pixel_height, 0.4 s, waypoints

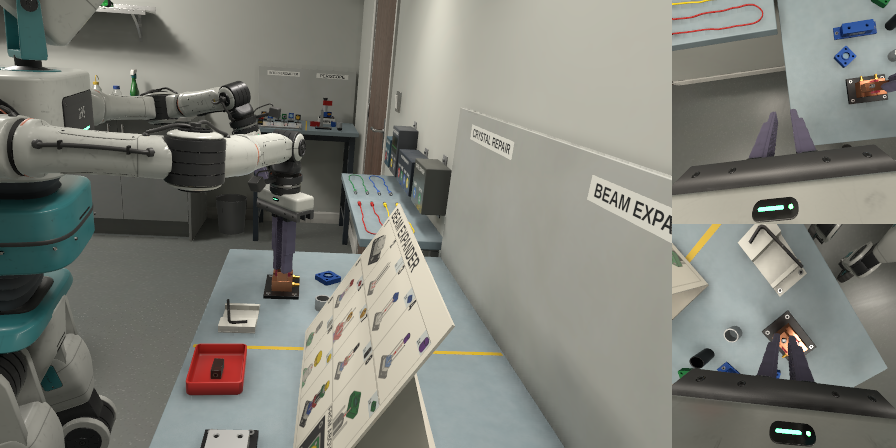R -88 431 1010, 0 100 1, -71 -1 70, 16. L -152 346 1274, 34 94 2, 7 0 -100, 24. Base. Camera 497, 2 31 95, 100 -6 0

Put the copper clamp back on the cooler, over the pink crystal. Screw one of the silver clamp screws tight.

R282264065500500500484
